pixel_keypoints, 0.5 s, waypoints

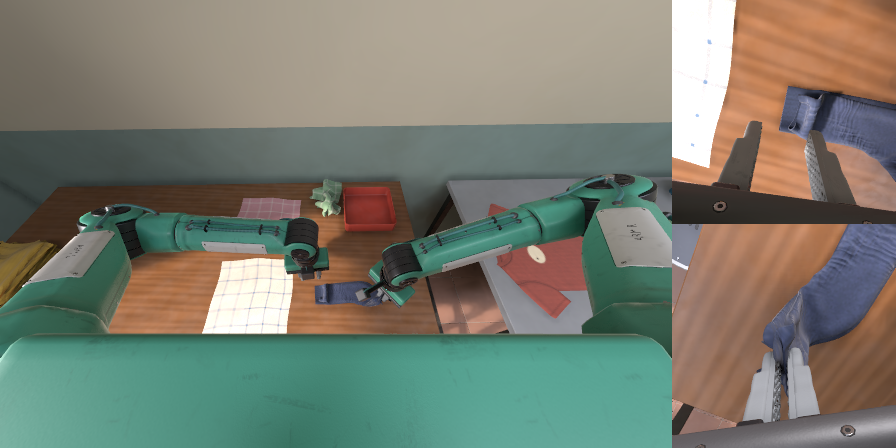R 137 204 651, -1 57 82, -64 -63 43, 7. L -75 152 671, 0 58 81, 99 -10 7, 36. Base. Head 0 54. Camera 1539, 0 -58 -81

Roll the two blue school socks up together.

R554577496550609493541594499 L470547501483573501464577501 B500499500
